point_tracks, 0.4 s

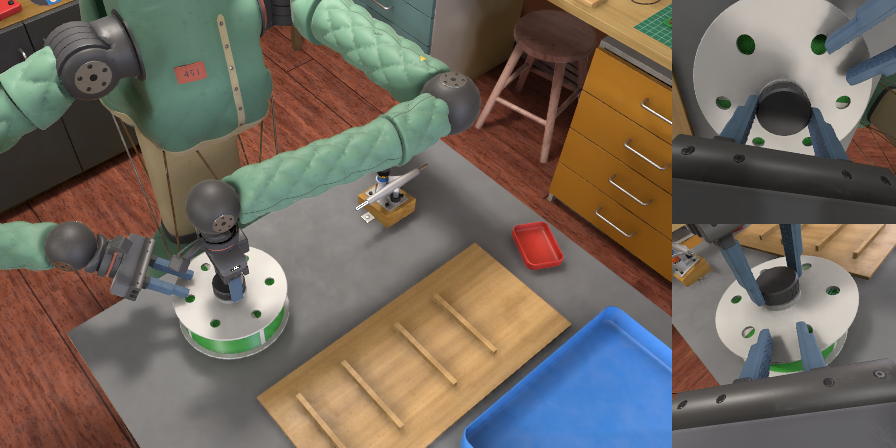R -281 109 1316, 89 33 30, -7 77 -64, 30. L -197 105 1302, 0 64 77, -52 -66 55, 58. Camera 1168, 0 -64 -77
0: (119.3, 261.2, 1.280)
1: (185.9, 271.0, 1.332)
2: (180.3, 293.0, 1.301)
10: (219.1, 239.8, 1.210)
11: (218.3, 265.7, 1.324)
12: (236.9, 295.7, 1.281)

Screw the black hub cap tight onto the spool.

0: (120.6, 263.1, 1.284)
1: (186.5, 273.4, 1.338)
2: (181.0, 295.4, 1.306)
10: (218.9, 240.3, 1.210)
11: (229.4, 264.4, 1.326)
12: (225.1, 297.9, 1.279)
